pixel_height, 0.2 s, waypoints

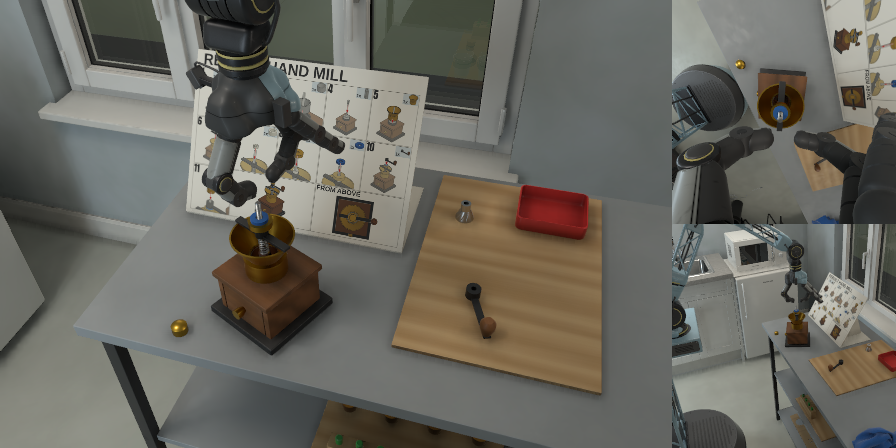R -116 521 675, 1 100 1, 65 -1 76, 24, tips 0 -25 158, 30 122 160, 0 23 160, -30 123 158. Base. Camera 769, -2 66 75, 100 3 0

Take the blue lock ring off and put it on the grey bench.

R255186245500501501499t500500500i500504496m500500500r500501499 B500500500
